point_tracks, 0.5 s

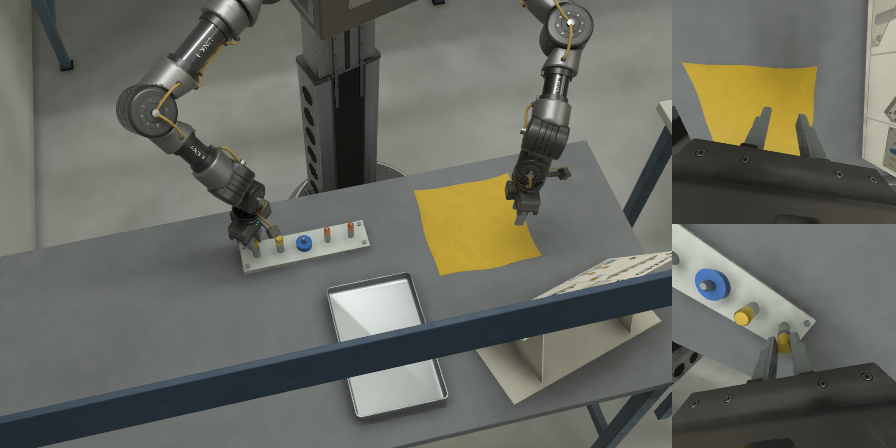R -198 44 1906, 3 55 84, -50 73 -46, 19. L 438 -26 1884, 2 55 84, -1 84 -55, 36. Base. Camera 1690, -3 -55 -84
0: (247.5, 213.4, 1.806)
1: (257.8, 235.0, 1.915)
2: (249.0, 246.9, 1.897)
10: (526.8, 182.7, 1.784)
11: (519.2, 221.9, 1.869)
12: (516.4, 202.6, 1.900)
base: (0.000, 0.000, 0.000)

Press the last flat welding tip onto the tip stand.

0: (248.3, 217.0, 1.819)
1: (256.4, 241.1, 1.924)
2: (251.9, 247.2, 1.915)
10: (526.8, 182.6, 1.784)
11: (519.1, 221.8, 1.869)
12: (516.4, 202.5, 1.899)
